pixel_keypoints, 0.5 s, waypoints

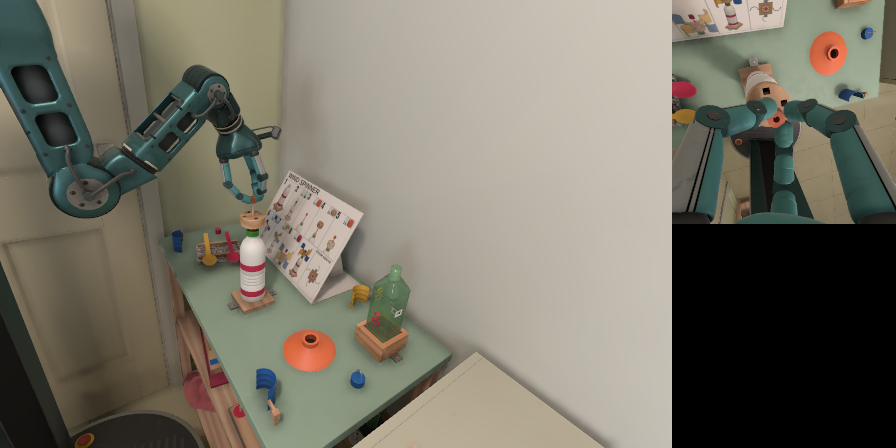R -186 -66 743, 22 91 35, -2 37 -93, 11, tips 0 -17 152, 8 4 152, -14 8 152. Base. Camera 587, 11 -90 -43

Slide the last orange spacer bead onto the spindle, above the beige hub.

R402383503419458497418461511t500505498i500500500m508496496 B500500500
